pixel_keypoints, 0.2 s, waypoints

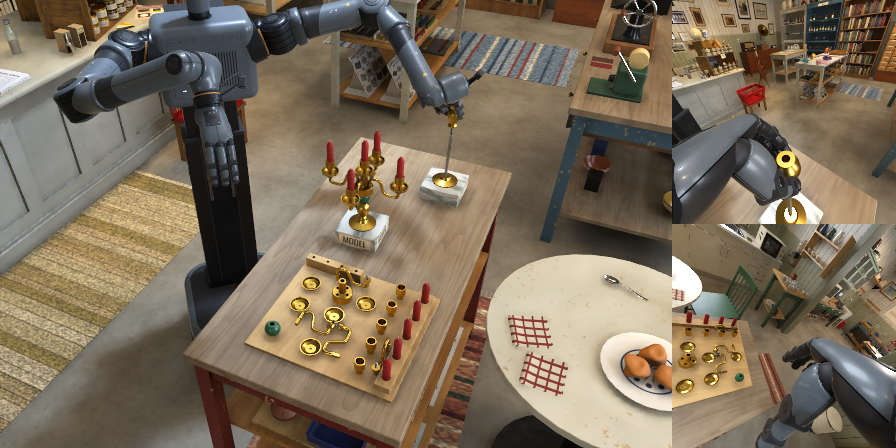R -255 -137 1402, 0 77 63, 29 61 -74, 96, tips 17 -13 122, 29 106 123, 6 107 125, -18 107 121. L 359 -342 1845, 45 48 75, 55 52 -66, 32, tips 19 -21 124, 26 -70 125, 6 -70 125, -14 -43 56. Base. Camera 1205, 0 -78 -63

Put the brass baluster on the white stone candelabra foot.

R384343500 L603295500619336503612329497t502482496i499509498m500509497r500500500 B500500500
